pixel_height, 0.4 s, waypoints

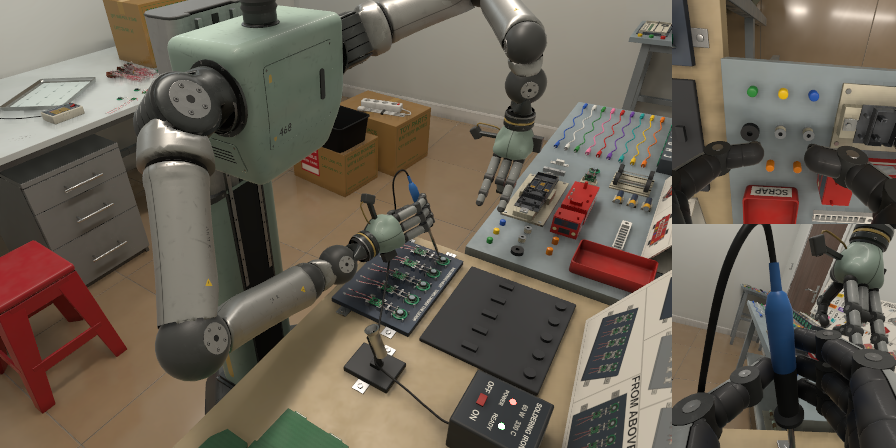R 157 588 890, 75 -11 65, 56 -42 -72, 11, tips 0 -14 144, 23 14 147, 0 14 147, -23 14 147. L 357 576 942, 0 100 -1, 58 0 81, 27, tips 0 23 129, 23 -101 131, 0 -22 131, -23 -101 131. Base. Camera 711, -2 57 82, 100 4 0

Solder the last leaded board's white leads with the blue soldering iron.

R418205126500500500490t500526485i500483492m500483492r500482492 L506187135t500500500i500498498m500499500r500497497 B500500500
